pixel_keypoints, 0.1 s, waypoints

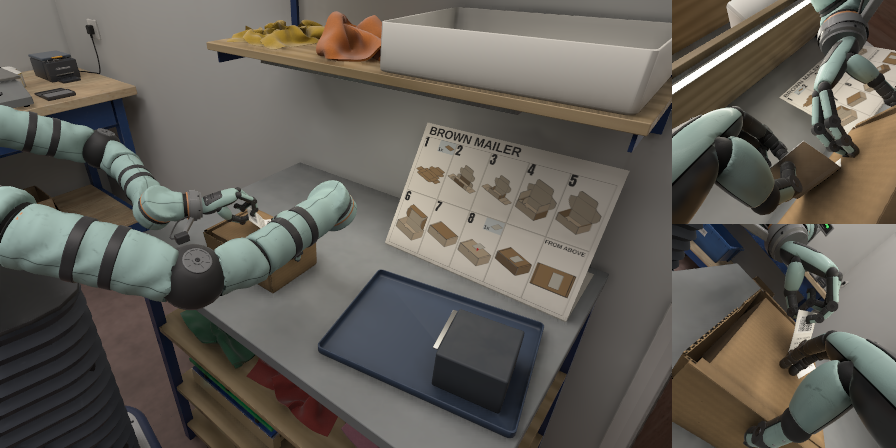R -109 46 967, -15 74 66, -67 -57 48, 66, tips 12 -1 104, 17 77 105, 4 78 105. L -181 -18 998, 67 45 58, -65 74 18, 0, tips 15 -33 91, 16 -42 92, 5 -36 55. Base. Camera 1415, -1 -85 -52

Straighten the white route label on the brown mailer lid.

R454470503460551503438519501t501501500i500500500m500498501 L374444499t502485490i503515488m500500499 B500500500
